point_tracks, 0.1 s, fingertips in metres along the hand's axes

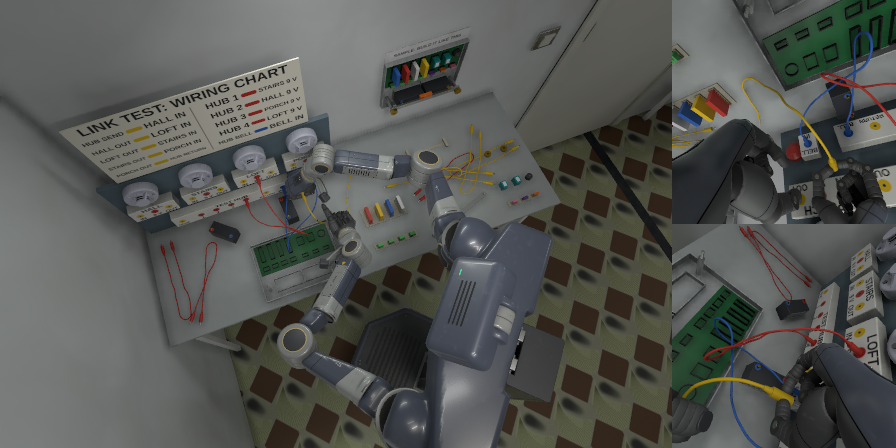R -109 -96 1422, 16 22 96, -96 28 10, 0, tips 18 36 105, 19 57 108, 7 45 63, -10 43 56, -22 42 51. L -30 -46 1361, -51 -79 32, -26 -22 -94, 16, tips 15 -25 125, 15 -68 126, 6 -43 74, -10 -40 66, -22 -39 60. Base. Camera 1474, -3 -36 -93
0: (293.7, 183.5, 1.307)
1: (305.6, 193.8, 1.421)
2: (300.0, 195.5, 1.423)
3 thumb: (0.018, 0.036, 0.105)
4 index: (0.019, 0.057, 0.108)
5 middle: (0.007, 0.045, 0.063)
6 ring: (-0.010, 0.043, 0.056)
7 little: (-0.022, 0.042, 0.051)
10: (345.0, 238.5, 1.322)
11: (324.1, 207.3, 1.344)
12: (327.1, 210.1, 1.378)
13 thumb: (0.015, -0.025, 0.125)
14 index: (0.015, -0.068, 0.126)
15 middle: (0.006, -0.043, 0.074)
16 ring: (-0.010, -0.040, 0.066)
17 little: (-0.022, -0.039, 0.060)
base: (0.000, 0.000, 0.000)

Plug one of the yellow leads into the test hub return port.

0: (293.7, 183.4, 1.307)
1: (305.6, 193.7, 1.422)
2: (300.0, 195.4, 1.424)
3 thumb: (0.018, 0.047, 0.101)
4 index: (0.021, 0.044, 0.098)
6 ring: (-0.011, 0.043, 0.055)
7 little: (-0.021, 0.041, 0.052)
10: (340.7, 232.4, 1.346)
11: (316.8, 204.2, 1.366)
12: (319.9, 206.8, 1.400)
14 index: (0.015, -0.069, 0.126)
17 little: (-0.021, -0.039, 0.060)
